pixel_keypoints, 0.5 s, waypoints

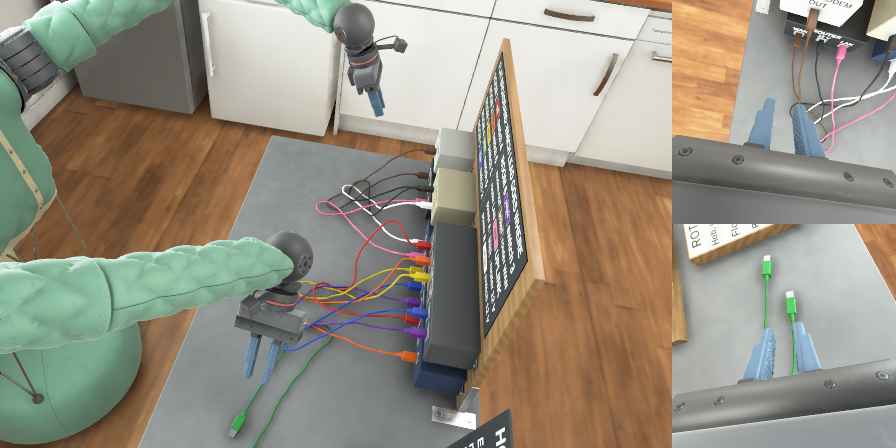R -134 256 881, -25 97 8, -95 -26 15, 22. L 104 -280 1230, 31 70 64, -16 71 -69, 22. Camera 902, 8 -69 -72

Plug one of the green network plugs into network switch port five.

R426690508415793507395778511 L528258501541332501543318501
